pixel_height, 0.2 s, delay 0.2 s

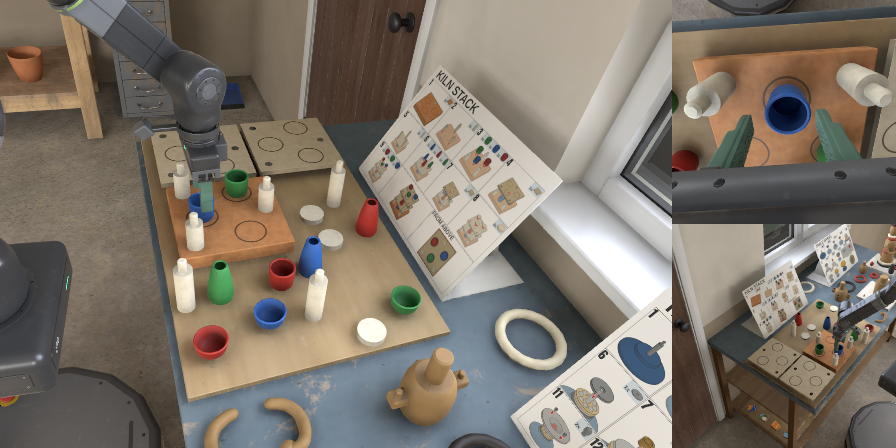R -169 621 750, 1 100 1, -38 -1 93, 61. Base. Camera 724, 8 66 75, 99 -13 0

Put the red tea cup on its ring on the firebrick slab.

R228206114499500501503 B500500500
